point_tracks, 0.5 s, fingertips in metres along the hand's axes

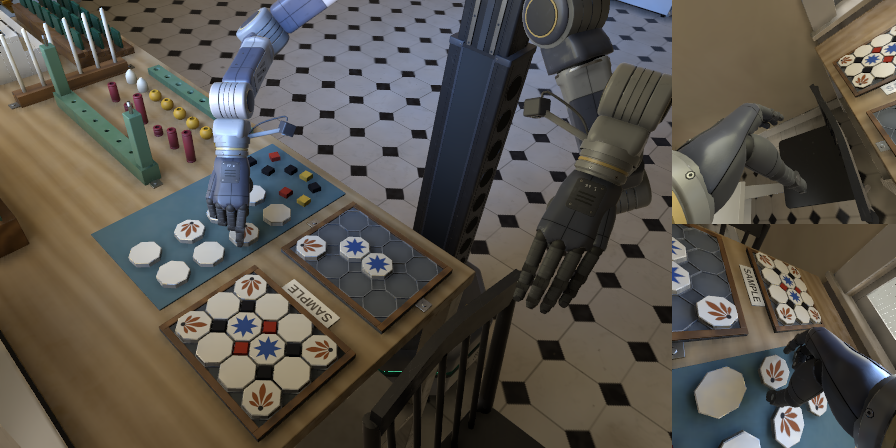R -182 3 1011, -4 72 69, 0 69 -72, 45, tips 15 6 125, 15 88 126, 6 43 74, -10 40 66, -21 39 60. L 271 57 692, -4 72 69, 56 -56 61, 96, tips 15 12 123, 21 -106 124, 4 -106 125, -13 -107 122, -28 -104 102. Base. Camera 741, 4 -72 -69
0: (235.8, 176.3, 0.928)
1: (243.5, 213.3, 1.034)
2: (239.3, 236.6, 0.988)
3 thumb: (0.015, 0.006, 0.125)
4 index: (0.015, 0.088, 0.126)
5 middle: (0.006, 0.043, 0.074)
6 ring: (-0.010, 0.040, 0.066)
7 little: (-0.021, 0.039, 0.060)
10: (570.6, 197.8, 0.609)
11: (551.8, 240.3, 0.728)
12: (524.0, 293.9, 0.657)
13 thumb: (0.015, 0.012, 0.123)
14 index: (0.021, -0.106, 0.124)
15 middle: (0.004, -0.106, 0.125)
16 ring: (-0.013, -0.107, 0.122)
17 little: (-0.028, -0.104, 0.102)
base: (0.000, 0.000, 0.000)

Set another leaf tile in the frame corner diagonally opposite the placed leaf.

0: (237.2, 182.5, 0.938)
1: (244.2, 221.2, 1.038)
2: (241.4, 238.7, 1.003)
3 thumb: (0.015, 0.017, 0.125)
4 index: (0.015, 0.077, 0.126)
5 middle: (0.006, 0.043, 0.073)
6 ring: (-0.010, 0.041, 0.066)
10: (570.4, 197.8, 0.609)
11: (551.7, 240.3, 0.728)
12: (523.9, 293.9, 0.656)
